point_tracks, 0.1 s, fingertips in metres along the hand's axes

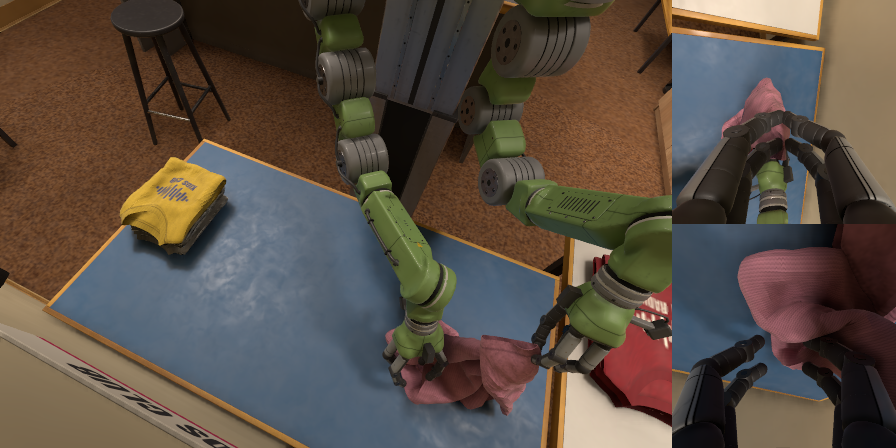R 161 308 705, 3 83 56, 98 -14 15, 42, tips 19 -29 147, 18 29 147, -18 29 147, -18 -29 147. L 344 216 539, -23 81 54, -34 45 -83, 0, tips 18 3 147, 18 -6 149, -18 -7 148, -18 8 148. Base. Camera 1615, 6 -53 -85
0: (417.9, 332.6, 0.638)
1: (397.8, 372.4, 0.701)
2: (425.5, 366.4, 0.710)
3 thumb: (0.019, -0.029, 0.147)
4 index: (0.018, 0.029, 0.147)
5 middle: (-0.018, 0.029, 0.147)
6 ring: (-0.018, -0.029, 0.147)
10: (597.8, 306.9, 0.474)
11: (550.0, 362.2, 0.531)
12: (547.7, 352.5, 0.547)
13 thumb: (0.018, 0.003, 0.147)
14 index: (0.018, -0.006, 0.149)
15 middle: (-0.018, -0.007, 0.148)
16 ring: (-0.018, 0.008, 0.148)
base: (0.000, 0.000, 0.000)

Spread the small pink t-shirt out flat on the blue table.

0: (418.2, 333.1, 0.639)
1: (398.1, 373.1, 0.701)
2: (425.6, 367.4, 0.710)
4 index: (0.018, 0.029, 0.146)
5 middle: (-0.018, 0.030, 0.147)
10: (597.9, 307.0, 0.474)
11: (550.0, 362.2, 0.531)
12: (547.7, 352.5, 0.547)
13 thumb: (0.018, -0.024, 0.129)
14 index: (0.018, 0.036, 0.118)
15 middle: (-0.018, 0.033, 0.119)
16 ring: (-0.018, -0.032, 0.119)
